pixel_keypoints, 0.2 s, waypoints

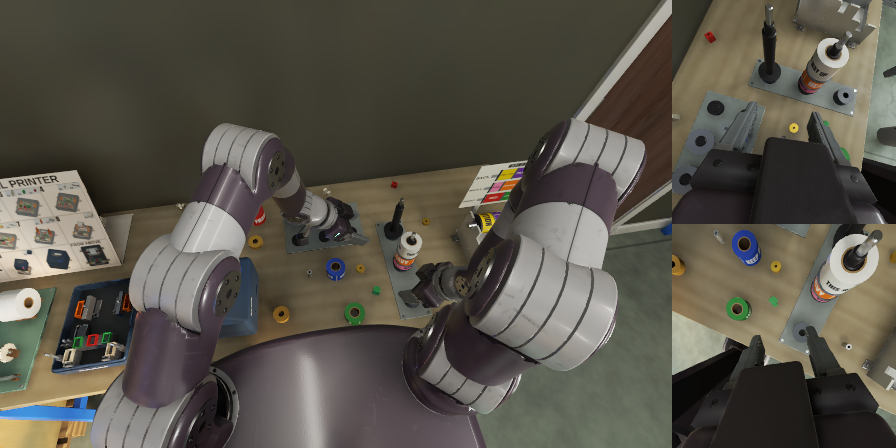R 188 151 780, -28 23 93, 72 -59 37, 59. L 58 11 857, 64 24 73, 28 81 -51, 71. Base. Camera 902, 0 -53 -85

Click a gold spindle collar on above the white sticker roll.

R588578492552608486569571492 L471480510508516513497475511 B500500501
